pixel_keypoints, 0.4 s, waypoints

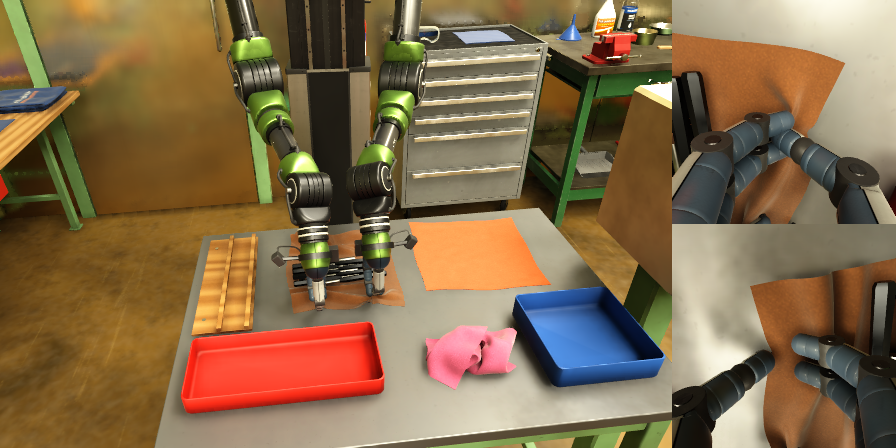R -37 158 1040, 4 82 57, -12 -56 82, 13, tips 0 -16 144, 12 14 145, -12 15 145. L 83 139 1050, 4 82 58, 13 57 -81, 0, tips 0 -1 143, 12 -1 146, -12 -1 146. Base. Camera 1560, -4 -84 -54

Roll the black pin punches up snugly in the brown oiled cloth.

R478544504481616508481606498t500511496i500491498m500491498 L539530500539603498537591503t500479486i500519489m500518490 B500500500
